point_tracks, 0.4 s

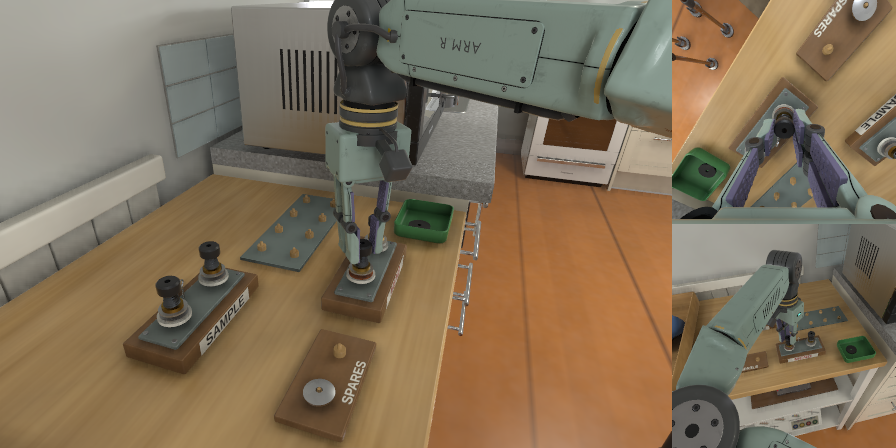R 34 21 547, -1 88 47, -94 15 -30, 23. Camera 369, 1 -88 -48
0: (365.9, 148.4, 0.490)
1: (377.3, 236.7, 0.553)
2: (345.7, 242.3, 0.540)

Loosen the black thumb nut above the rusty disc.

0: (365.9, 146.7, 0.489)
1: (382.3, 236.6, 0.550)
2: (340.9, 239.6, 0.542)
